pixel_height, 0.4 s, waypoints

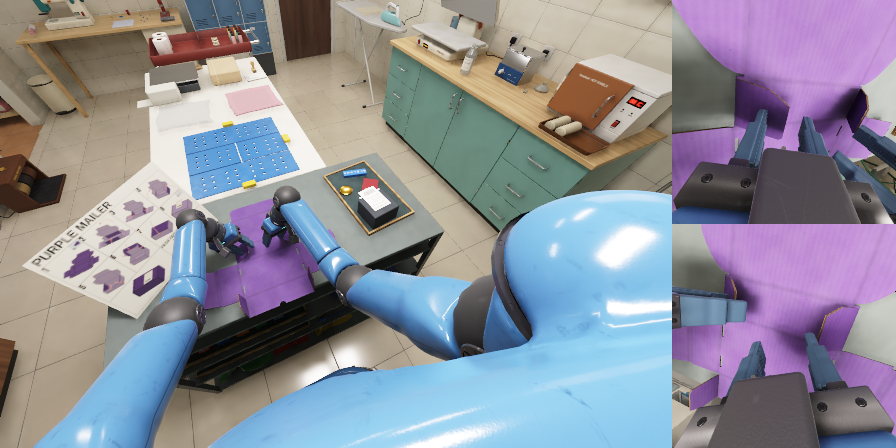R -222 740 487, -36 93 -1, 65 26 72, 50. L -325 769 468, 39 91 17, 82 -42 38, 41. Base. Camera 817, 0 80 60, 100 0 0

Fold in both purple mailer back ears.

R274259087542456491500 L244243088509516505540 B500500500
